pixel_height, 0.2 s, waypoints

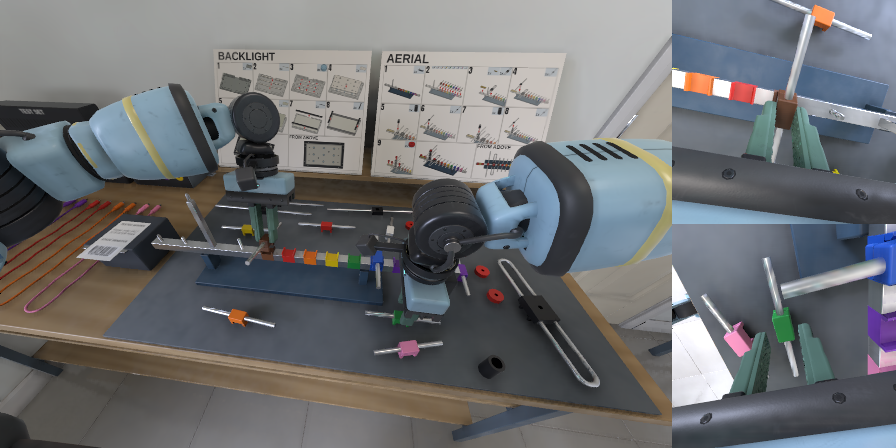R 123 373 195, 0 100 0, 14 0 99, 29. L -137 311 316, -3 96 -29, -99 0 13, 17. Base. Camera 431, 0 67 75, 100 0 0

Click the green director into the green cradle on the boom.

R404312039500501500500 L266236113501499500483 B500500500
